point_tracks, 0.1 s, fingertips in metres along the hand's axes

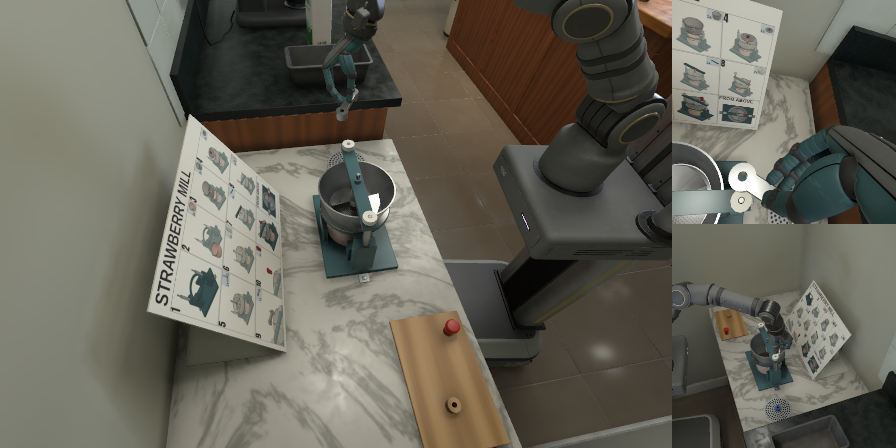R 19 -257 659, 24 84 49, -83 -8 55, 5, tips 13 32 104, 19 48 105, 5 51 105. Base. Camera 666, 3 -60 -80
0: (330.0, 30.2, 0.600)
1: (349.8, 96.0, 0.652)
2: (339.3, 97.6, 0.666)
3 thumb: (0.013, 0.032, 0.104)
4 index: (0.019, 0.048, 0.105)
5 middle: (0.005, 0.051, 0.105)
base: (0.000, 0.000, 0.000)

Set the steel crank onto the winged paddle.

0: (327.3, 27.8, 0.549)
1: (354.7, 95.5, 0.610)
2: (345.2, 98.1, 0.619)
3 thumb: (0.015, 0.047, 0.098)
4 index: (0.018, 0.043, 0.103)
5 middle: (0.004, 0.043, 0.102)
